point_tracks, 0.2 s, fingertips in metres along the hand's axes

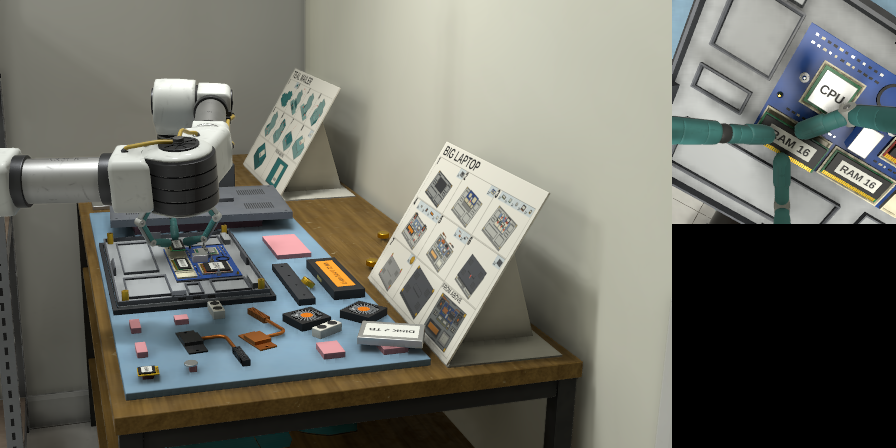R -295 56 1774, -4 93 38, 29 37 -88, 21, tips 0 -15 165, 17 7 167, -16 7 167. Base. Camera 553, 1 -96 -27
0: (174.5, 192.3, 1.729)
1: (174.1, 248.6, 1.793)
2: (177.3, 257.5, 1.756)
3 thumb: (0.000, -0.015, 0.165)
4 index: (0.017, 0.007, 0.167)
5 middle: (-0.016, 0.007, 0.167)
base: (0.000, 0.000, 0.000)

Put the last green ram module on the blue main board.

0: (174.8, 197.6, 1.730)
1: (175.0, 255.3, 1.787)
2: (177.0, 261.1, 1.764)
3 thumb: (0.000, -0.016, 0.165)
4 index: (0.012, 0.007, 0.165)
5 middle: (-0.011, 0.006, 0.165)
